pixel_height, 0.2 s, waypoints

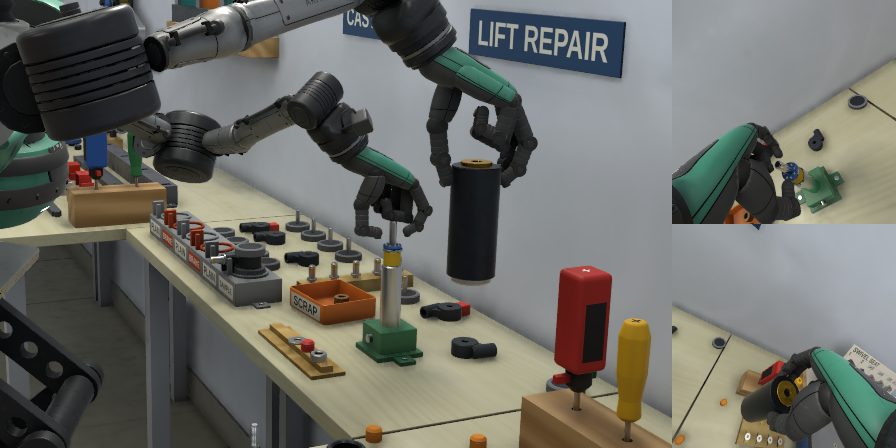R 149 210 1120, 1 100 -1, 98 -1 18, 44, tips 15 17 124, 23 76 126, 6 77 125, -10 43 56, -22 41 51. L 85 371 1467, 4 99 -9, -90 0 -43, 20, tips 17 -23 107, 17 -71 108, 6 -44 68, -10 -41 61, -21 -40 55. Camera 535, 0 23 97, 100 -2 0

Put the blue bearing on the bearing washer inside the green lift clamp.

R474170327500500500485t501525493i498489498m500486495r500500500l501499501 L389215197500500500501t500500500i500500500m500500505r500502503l500502502
